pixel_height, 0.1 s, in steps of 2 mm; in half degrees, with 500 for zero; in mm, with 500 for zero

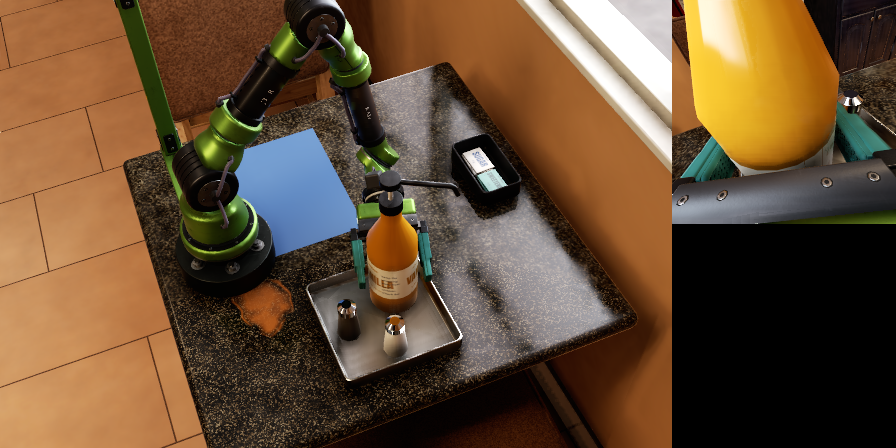R 17 1095 802, 8 27 -96, -100 0 -9, 94. Camera 1928, -5 77 64, 100 7 0

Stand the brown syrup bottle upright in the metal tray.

R393269416
